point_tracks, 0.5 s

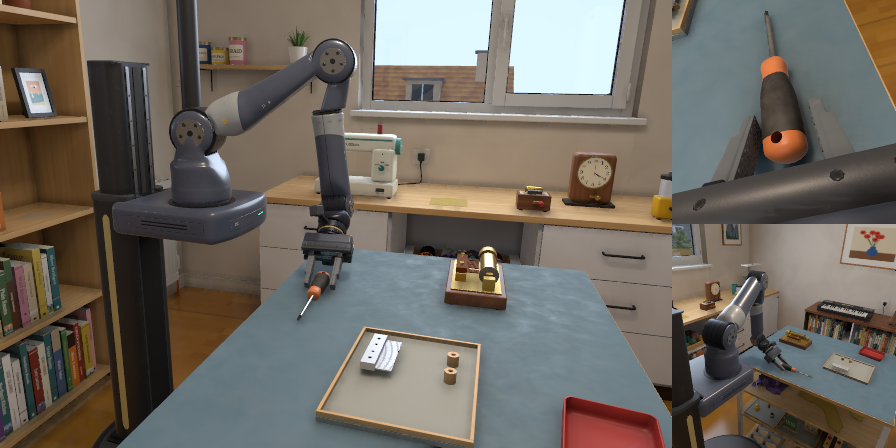R -34 126 1116, -17 75 -64, -98 -6 19, 46. Base. Camera 422, 2 -97 -26
0: (328.9, 238.5, 1.193)
1: (334.2, 282.3, 1.110)
2: (304.5, 279.9, 1.122)
base: (0.000, 0.000, 0.000)

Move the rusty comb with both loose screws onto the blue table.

0: (342.1, 215.0, 1.190)
1: (346.7, 257.7, 1.109)
2: (319.4, 255.6, 1.121)
